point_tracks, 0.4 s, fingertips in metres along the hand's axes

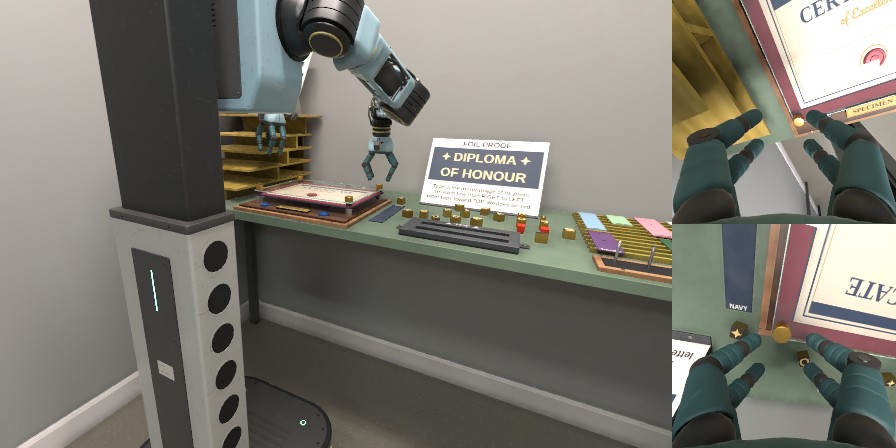R 149 -164 1182, 1 93 36, -96 -9 26, 45, tips 19 -31 131, 19 31 131, -19 30 131, -19 -30 131. L -216 -246 1137, -14 94 30, 62 32 -72, 44, tips 18 31 131, 19 -30 131, -19 -31 131, -19 30 131. Base. Camera 1074, 2 -96 -29
0: (380.3, 139.0, 1.138)
1: (388.4, 175.4, 1.173)
2: (369.4, 174.3, 1.190)
3 thumb: (0.019, -0.031, 0.131)
4 index: (0.019, 0.031, 0.131)
5 middle: (-0.019, 0.030, 0.131)
6 ring: (-0.019, -0.030, 0.131)
10: (272.3, 110.0, 1.100)
11: (274.0, 149.7, 1.114)
12: (264.5, 146.5, 1.160)
13 thumb: (0.018, 0.031, 0.131)
14 index: (0.019, -0.030, 0.131)
15 middle: (-0.019, -0.031, 0.131)
16 ring: (-0.019, 0.030, 0.131)
base: (0.000, 0.000, 0.000)

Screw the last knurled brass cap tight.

0: (370.1, 122.5, 1.064)
1: (379.1, 161.9, 1.099)
2: (358.9, 160.9, 1.116)
10: (272.2, 110.0, 1.100)
11: (274.0, 149.7, 1.113)
12: (264.5, 146.4, 1.160)
16 ring: (-0.019, 0.031, 0.131)
